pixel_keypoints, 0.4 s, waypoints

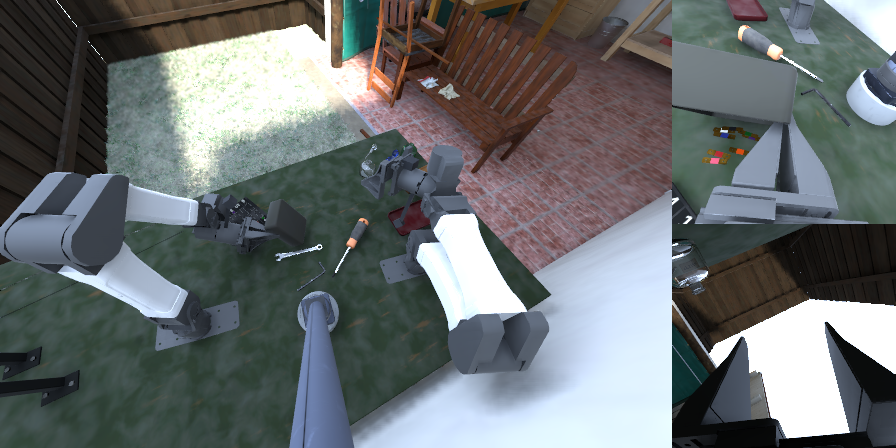R 105 -128 640, -71 -47 52, -71 49 -51, 75. L -163 28 610, 95 20 25, -5 86 -51, 2. Camera 1478, 0 -50 -87

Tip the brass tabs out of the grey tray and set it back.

R573457500 L406461448447502488449495480
